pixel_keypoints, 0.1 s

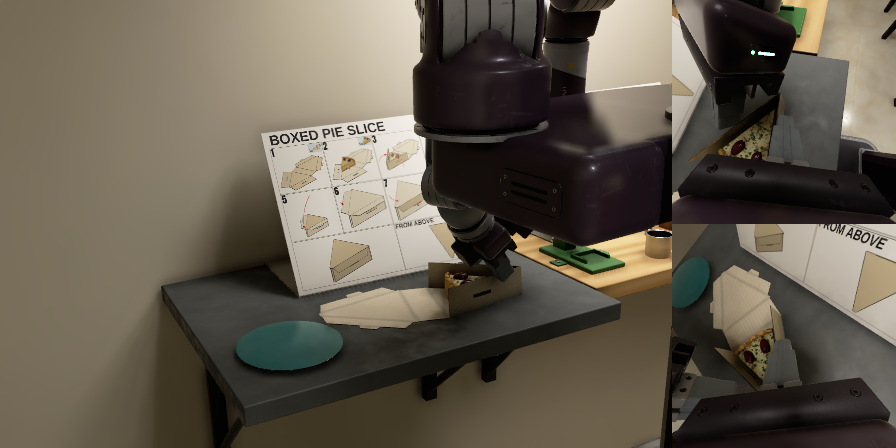R 237 55 1301, -59 76 26, 25 -13 96, 0. L 271 75 1233, 49 59 64, 50 42 -76, 0. Base. Camera 522, -5 -95 -31

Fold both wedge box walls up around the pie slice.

R682462506637543508638538512 L641503493676574489667566490 B500500500
